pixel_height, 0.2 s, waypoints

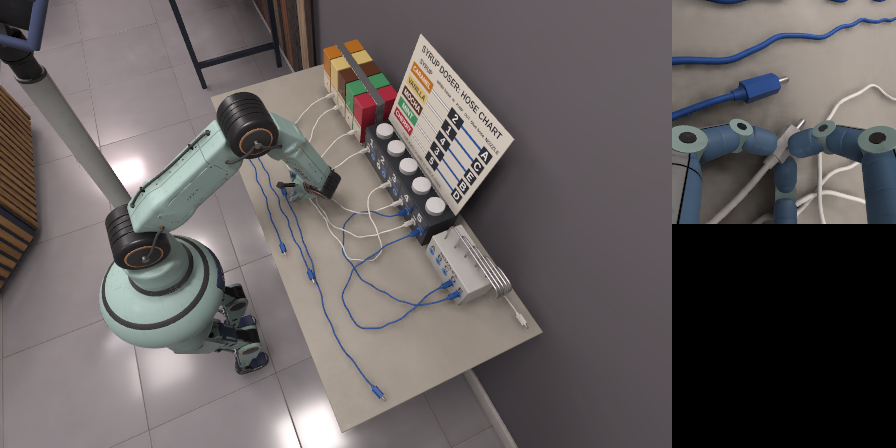R -140 1071 760, -41 75 51, 43 -33 84, 13, tips 0 -15 132, 11 6 130, -14 9 132. Base. Camera 1086, 0 87 49, 100 1 0

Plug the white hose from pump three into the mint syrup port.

R295181035500500500487t500502500i501501501m503495497 B500500500
